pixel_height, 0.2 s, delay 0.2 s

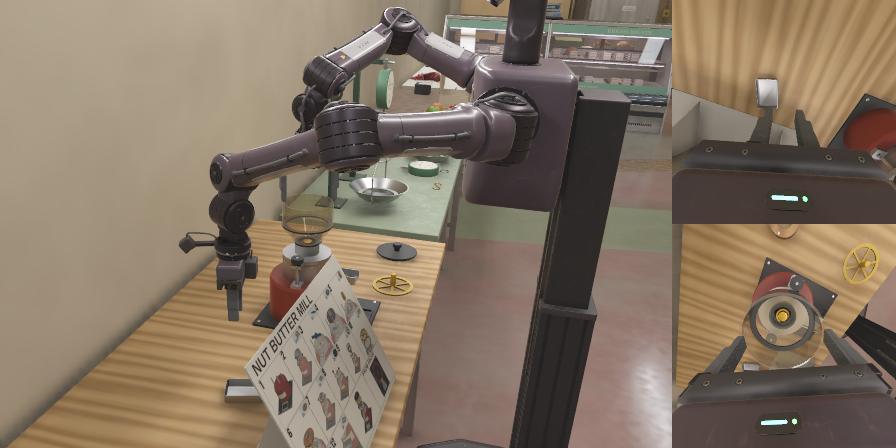R -48 463 1344, 0 100 0, 97 0 25, 110. L -180 607 1045, 0 100 0, 1 0 100, 30. Base. Camera 780, 1 37 93, 100 -3 0

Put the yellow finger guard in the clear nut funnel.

R339185326500515500444 L235308174 B500500500
